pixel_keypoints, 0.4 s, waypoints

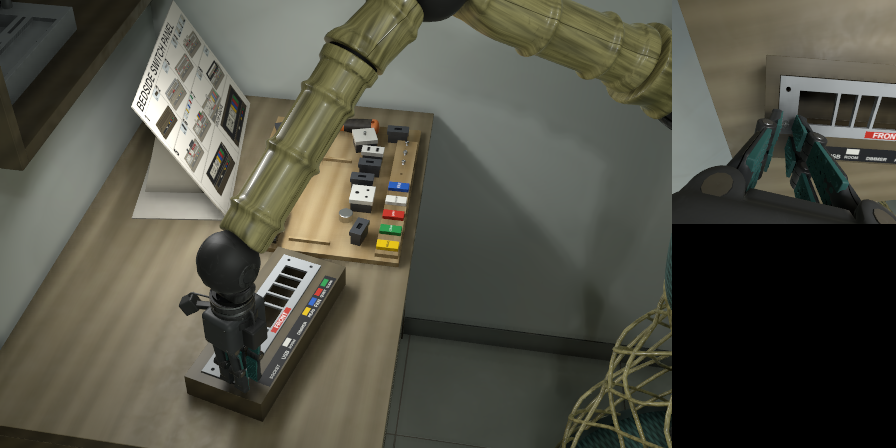R -147 226 1293, 0 76 65, 59 -53 61, 16. Base. Camera 1868, 0 -76 -65

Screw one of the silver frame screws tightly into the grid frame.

R399638505402730503408703507 B500500500
